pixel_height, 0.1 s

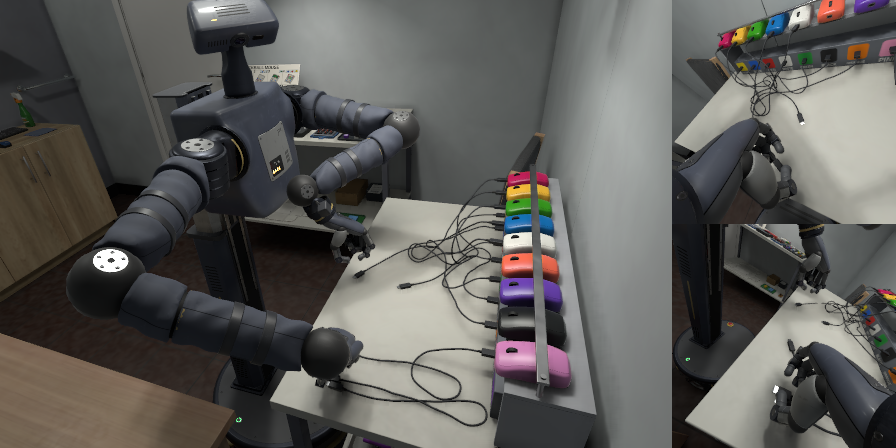R -71 649 537, -18 98 10, 32 -4 95, 12, tips 18 28 107, 17 67 108, 6 43 74, -10 40 66, -21 39 59. L -6 601 816, 1 97 -26, -94 -8 -33, 10, tips 17 -30 107, 18 -65 108, 6 -44 74, -10 -40 66, -21 -39 59. Base. Camera 672, -4 51 86, 100 8 0

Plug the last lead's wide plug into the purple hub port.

R323374004500500500501t500500500i500500500m500500500r500500500l500500500 L353262070500500500501t500501500i500500500m500500500r500500500l500500499
